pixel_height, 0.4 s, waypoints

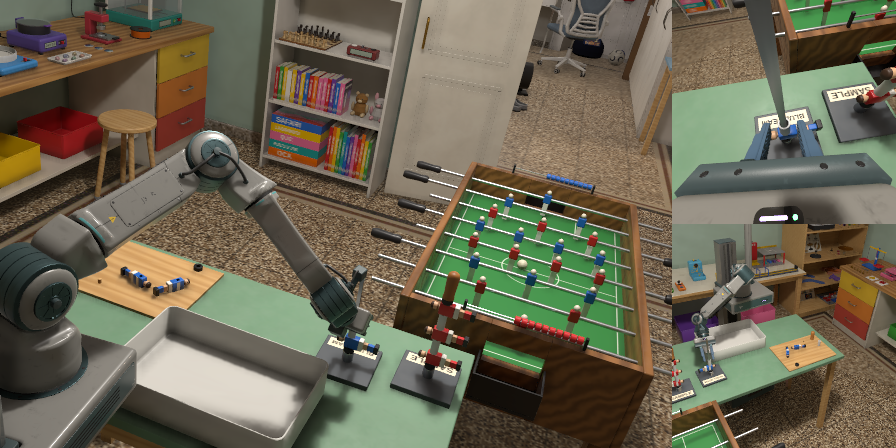R 168 890 1227, 30 71 64, 90 0 -43, 37. Base. Camera 1011, 7 46 88, 99 -15 0

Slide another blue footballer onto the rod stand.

R321311141500481500500 B500500500
